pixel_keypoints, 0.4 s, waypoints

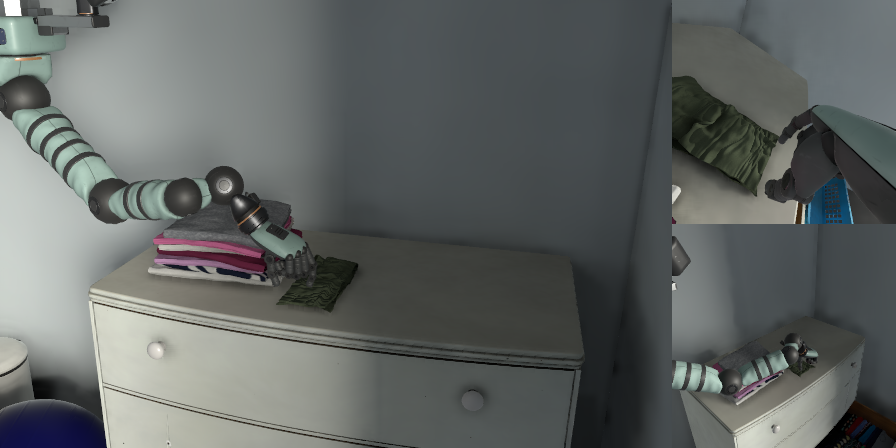R -87 116 1336, 7 92 39, 96 5 -29, 35, tips 15 12 124, 23 80 126, 5 44 74, -11 40 66, -27 38 60. Base. Camera 1447, 1 -95 -32

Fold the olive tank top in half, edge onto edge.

R452468479450554474473555473t500502500i500500500m500500500r500500501l500500500 B500500500
